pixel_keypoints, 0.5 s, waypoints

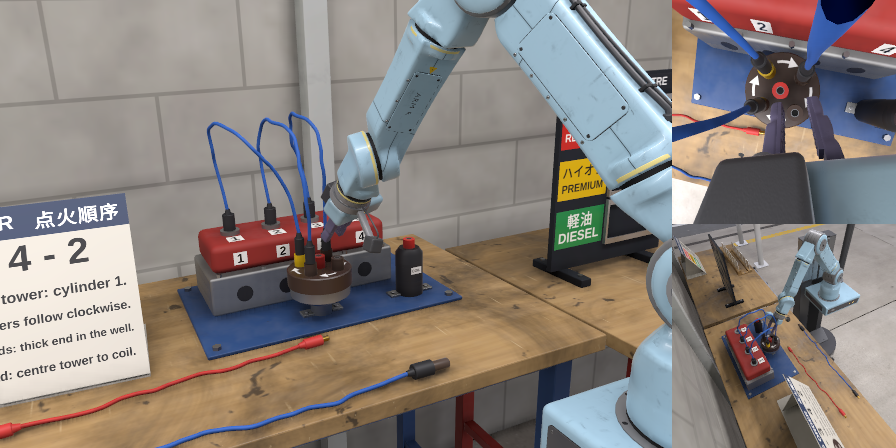R -12 17 1042, -36 63 69, 70 -30 65, 24. Base. Camera 489, -4 -96 -29

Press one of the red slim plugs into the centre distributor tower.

R496462458482567431492545446 B500500500
